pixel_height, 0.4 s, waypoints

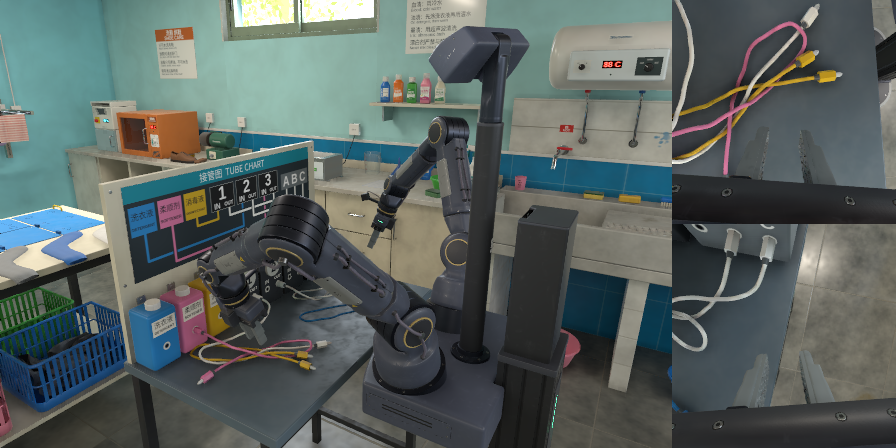R 123 575 1571, -35 93 10, 28 0 96, 30. L -191 580 964, 24 93 27, 75 0 -66, 30. Base. Camera 691, 0 31 95, 100 1 0

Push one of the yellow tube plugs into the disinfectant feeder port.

R384242116500487499499 L277325107501567499500 B500500500
